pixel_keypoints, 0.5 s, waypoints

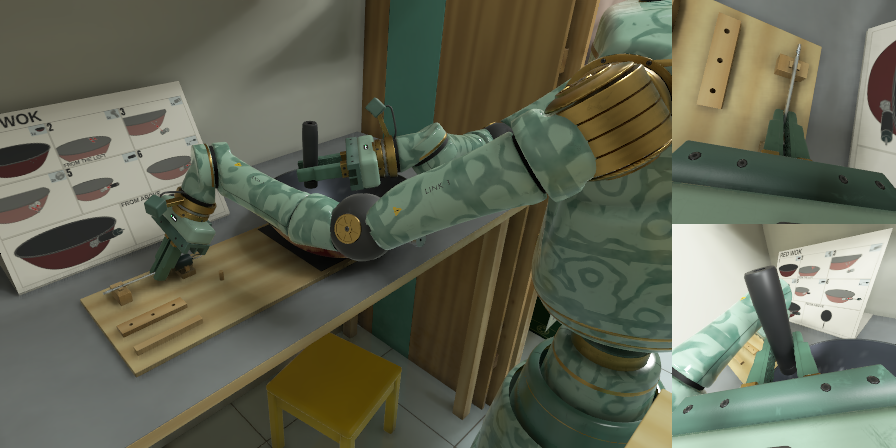R -52 -90 843, -99 15 8, 0 -52 85, 23. L -304 81 867, -50 83 24, -65 -54 53, 4. Base. Camera 537, 1 -87 -50

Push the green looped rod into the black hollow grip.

R539402500468422512469415488 L353473493320555492326566495 B500500500
